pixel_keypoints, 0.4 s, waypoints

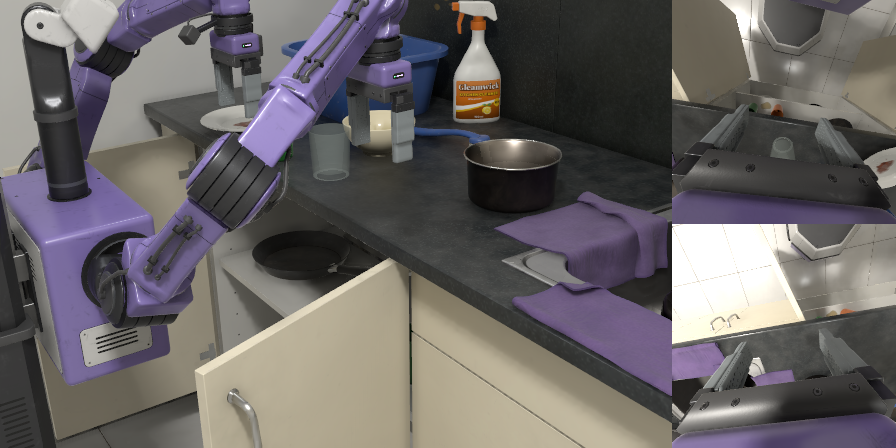R 64 -115 1242, 6 92 39, -53 -30 79, 94. L -166 -207 1492, 4 92 39, -53 -31 79, 94. Camera 941, -4 -92 -39

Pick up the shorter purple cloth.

R620331532663452542615420541 L397215500389310500418330500
